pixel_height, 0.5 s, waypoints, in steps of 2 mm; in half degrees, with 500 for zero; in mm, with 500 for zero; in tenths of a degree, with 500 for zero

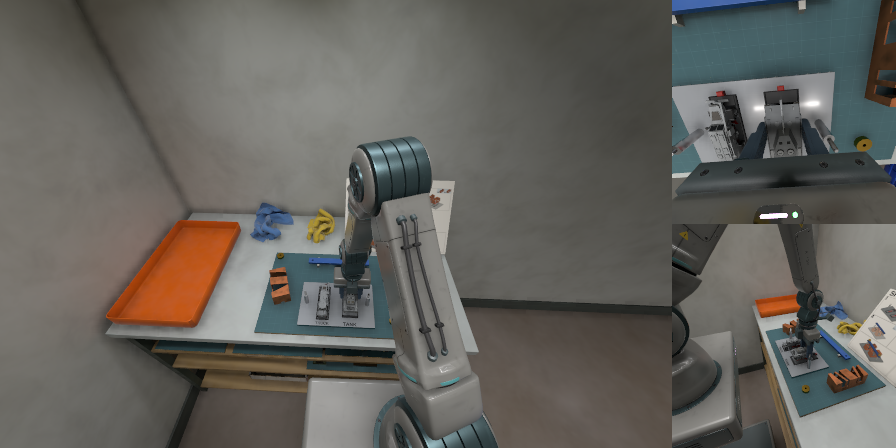R 49 735 435, 0 100 0, 100 0 -5, 46. Base. Camera 1594, 0 69 73, 100 0 0

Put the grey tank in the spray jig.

R349296423500500500489 B500500500
